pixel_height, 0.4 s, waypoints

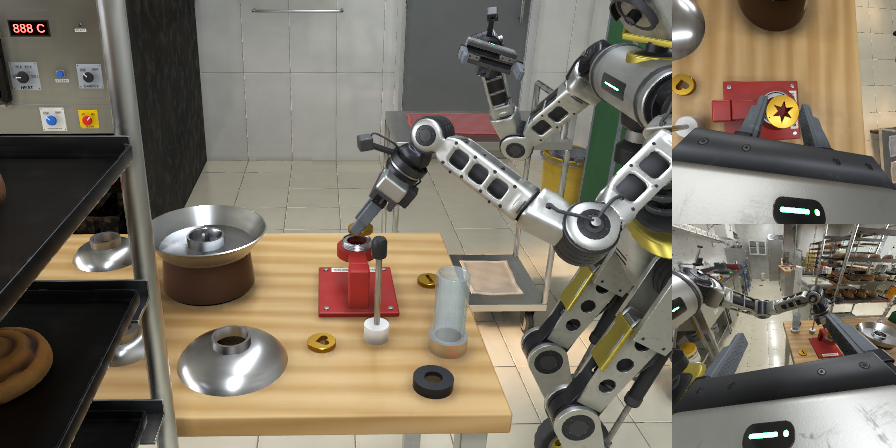R 331 258 1390, -12 7 -99, -96 -26 10, 110. L 46 478 1079, -55 82 13, 22 0 98, 44. Camera 607, 0 41 91, 100 0 0

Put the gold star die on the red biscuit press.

R492066349 L355228118500500500488
